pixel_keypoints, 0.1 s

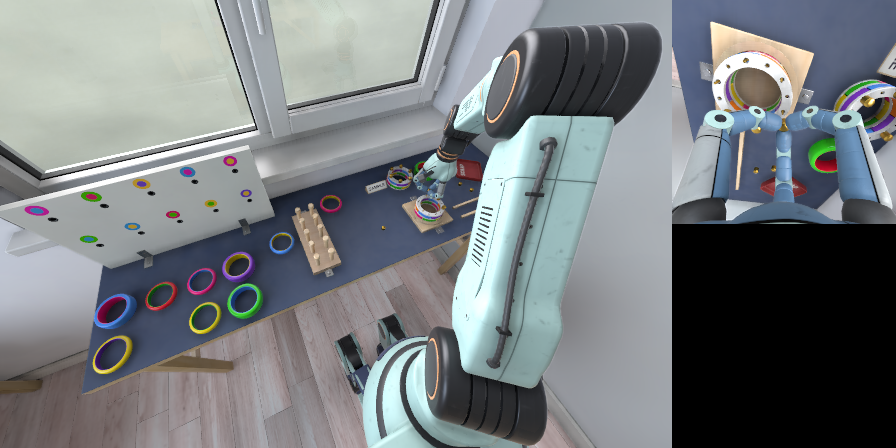R 314 -110 763, -1 56 83, -13 -82 56, 8, tips 0 -12 131, 10 5 132, -11 6 132. Base. Camera 640, 0 -56 -83

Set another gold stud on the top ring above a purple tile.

R603411501591454504589449497t500505497i492495494m508496495 B500500500
